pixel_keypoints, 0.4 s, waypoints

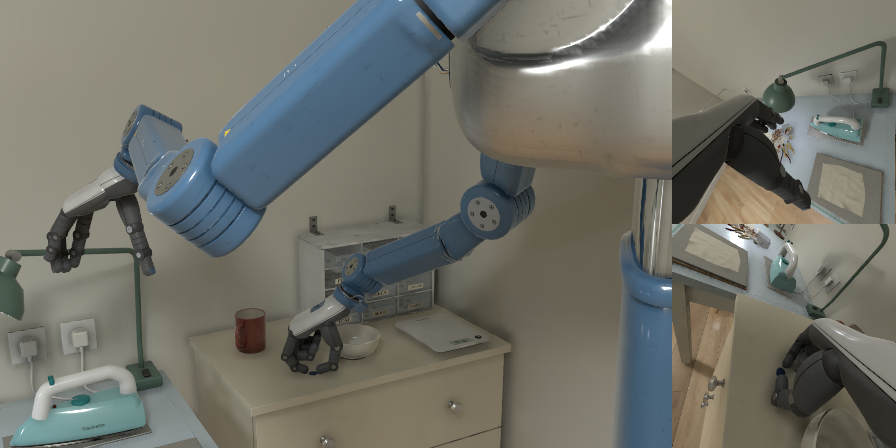R -57 359 1863, 1 97 25, -100 0 4, 5, tips 25 47 155, 25 85 156, 9 62 105, -14 57 94, -30 55 85. L -420 72 1436, 2 97 24, 95 6 -30, 136, tips 21 15 175, 30 -148 177, 6 -149 178, -18 -150 173, -40 -147 146. Camera 805, -2 -97 -25

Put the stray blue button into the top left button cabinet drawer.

R476652500480722500472722500t500503500i500496501m500500501r500500500l500500501 L268462500
